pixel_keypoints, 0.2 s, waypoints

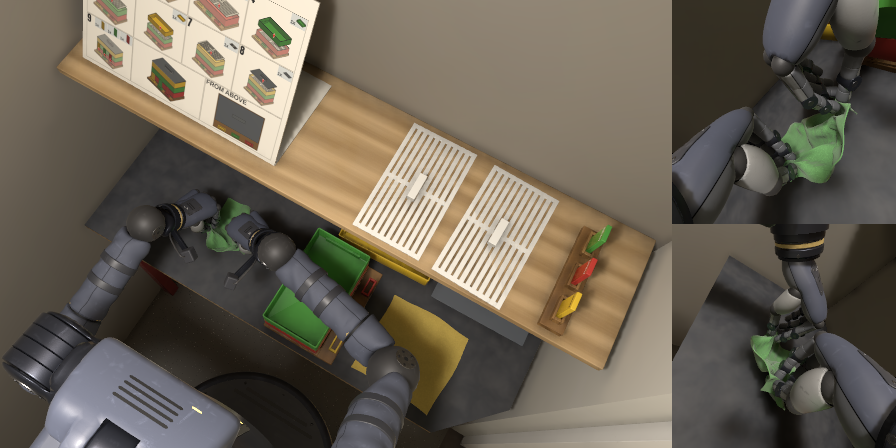R -205 46 1354, -6 30 95, -67 -72 18, 0, tips 17 43 122, 20 57 125, 3 46 125, -12 47 122, -28 49 109. L -287 0 1395, 1 31 95, -71 67 -21, 0, tips 15 -34 124, 21 -49 125, 4 -46 125, -13 -47 122, -27 -49 109. Base. Camera 2115, 3 -35 -94

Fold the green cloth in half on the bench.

R405497478411525481406514481t500512495i500491497m501495497l500500500 L361464480371495482378486482t501492498i500505498m500502499r500498500l500500500 B500500499
